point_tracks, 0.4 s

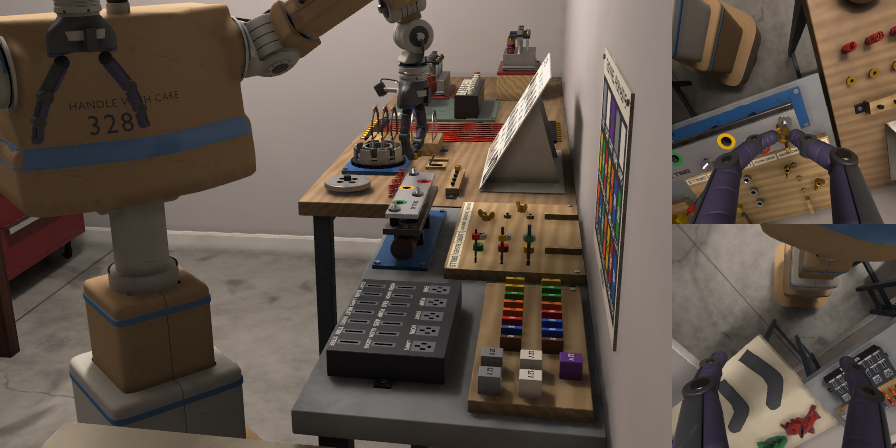R -333 -134 1178, 3 95 31, 82 -20 53, 126, tips 0 -74 146, 0 74 147. L 159 -149 1771, 3 95 31, 50 -29 82, 10, tips 0 13 145, 0 -14 146. Base. Camera 1403, -3 -95 -31
0: (80.1, 35.1, 1.140)
1: (37.2, 132.5, 1.138)
2: (141.4, 117.3, 1.217)
3: (0.000, -0.074, 0.146)
4: (0.000, 0.074, 0.147)
10: (412.3, 92.2, 1.734)
11: (415.7, 148.9, 1.784)
12: (409.5, 152.1, 1.759)
13: (0.000, 0.013, 0.145)
14: (0.000, -0.014, 0.146)
base: (0.000, 0.000, 0.000)

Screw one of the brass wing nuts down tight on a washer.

0: (80.5, 35.0, 1.140)
1: (37.6, 132.4, 1.139)
2: (141.7, 117.2, 1.217)
10: (412.7, 101.6, 1.741)
11: (415.1, 158.4, 1.787)
12: (411.0, 160.6, 1.770)
13: (0.000, 0.001, 0.140)
14: (0.000, 0.005, 0.138)
